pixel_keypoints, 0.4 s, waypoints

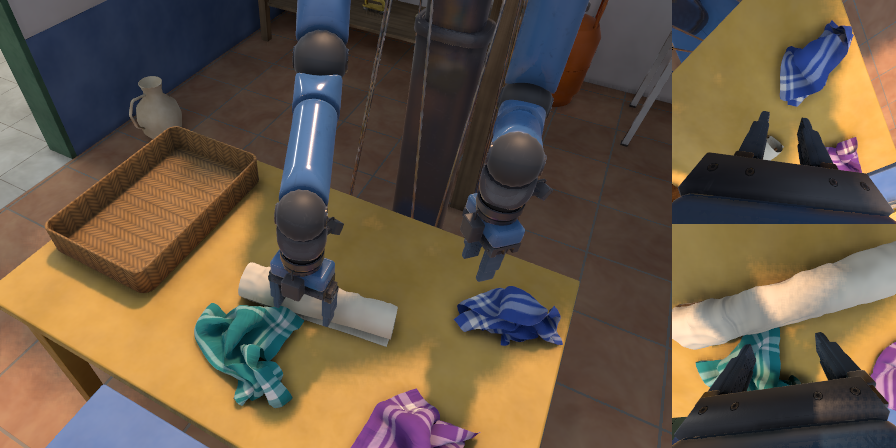R -57 146 886, -3 71 70, 92 30 -27, 84. L 241 65 854, -2 69 72, 28 70 -66, 41. Base. Camera 810, 2 -69 -72

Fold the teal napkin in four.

R459552499435609491482639493 L658481500 B500500500
